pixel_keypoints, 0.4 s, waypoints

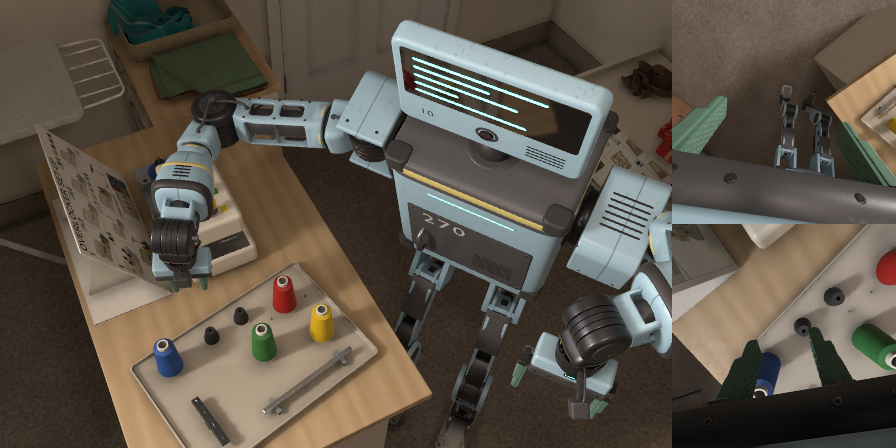R -309 129 1476, -3 50 86, 99 -7 8, 48. L 343 266 1093, -2 61 79, -90 -36 25, 110. Base. Camera 1430, 1 -61 -79

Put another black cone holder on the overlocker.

R366622552358653550388646551 L738699500 B500500500
